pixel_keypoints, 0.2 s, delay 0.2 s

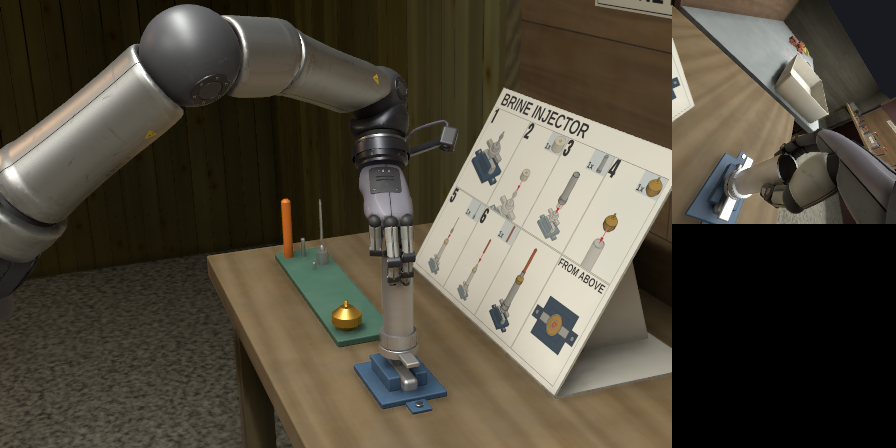R 69 50 1029, 4 94 34, 2 34 -94, 30, tips 12 17 104, 20 60 105, 5 60 105, -8 36 47. Base. Camera 541, -4 -94 -34

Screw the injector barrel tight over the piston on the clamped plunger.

R559412501547551502574578498t501495500i500506500m500506500r500499502 B500500500
